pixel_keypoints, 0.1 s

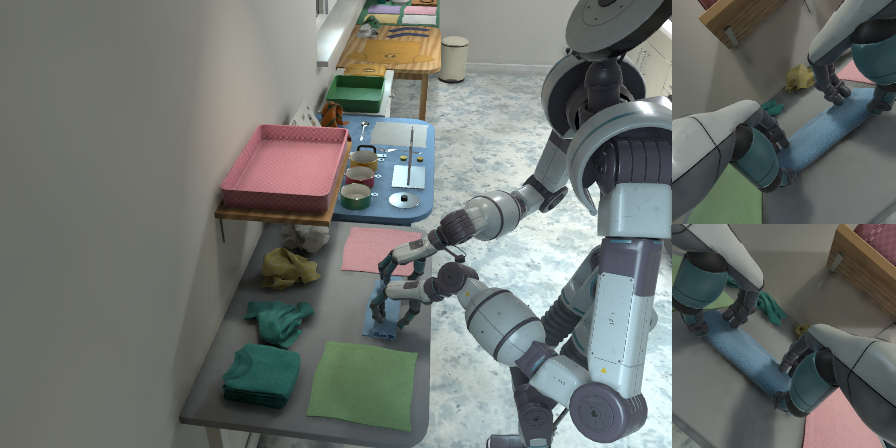R 187 175 1728, -23 78 58, -97 -17 -16, 36, tips 21 30 153, 30 86 155, 6 86 154. L 156 264 1599, -23 79 56, 92 36 -13, 36, tips 21 -30 153, 30 -86 154, 6 -86 155. Base. Camera 1892, -1 -83 -56

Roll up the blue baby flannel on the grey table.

R572544504570591504551587503t500501500i500500500m500500500 L567597504566650503544637504t500499500i500500500m500500500 B500500500
